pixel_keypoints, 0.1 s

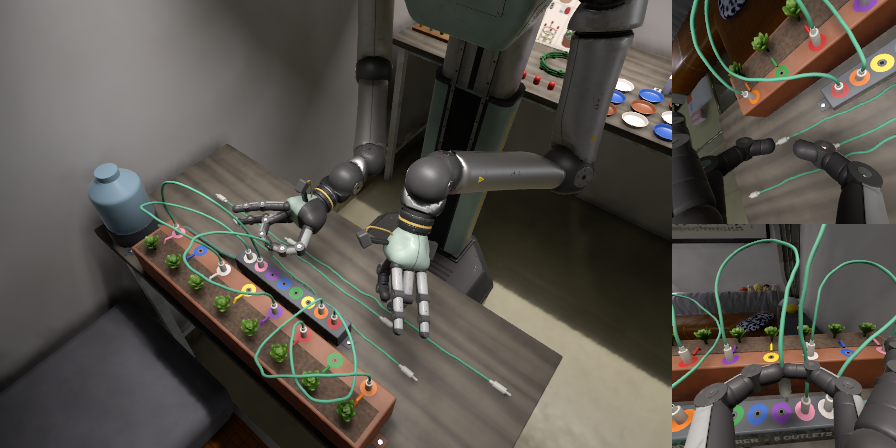R -138 47 908, -69 62 -38, -73 -56 40, 0, tips 0 -10 128, 23 103 128, 0 6 131, -23 103 128. L 91 145 802, -27 93 25, -24 -32 92, 18, tips 0 19 129, 23 -103 129, 0 -17 130, -23 -103 129. Base. Camera 855, 0 -64 -76

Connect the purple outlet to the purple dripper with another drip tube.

R474485507435542503429534503t500519486i500500500m500470474r500500500 L585548488566631497570646503t500501500i500500500m500500500r500499499 B500500500
